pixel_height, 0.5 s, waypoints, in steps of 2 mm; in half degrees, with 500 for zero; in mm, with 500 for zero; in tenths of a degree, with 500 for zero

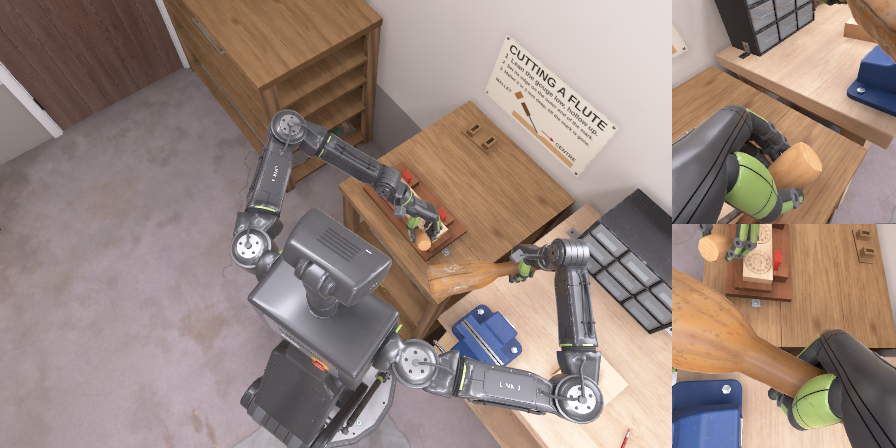R 431 1207 396, -11 91 -40, -11 39 91, 0, tips 14 47 120, 21 43 123, 4 45 124, -12 47 122, -27 47 108. L 222 1295 547, 4 89 -45, -100 0 -8, 32, tips 12 -19 124, 20 -67 126, 5 -66 125, -11 -64 120, -27 -62 109. Base. Camera 2278, -2 91 42, 100 2 0

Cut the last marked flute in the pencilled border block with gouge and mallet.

R513276536499501503500t514535476i496469478m501489493l500499500 L422236491500500500485t505460486i499524492m500510496r500504499l500499500 B500500500
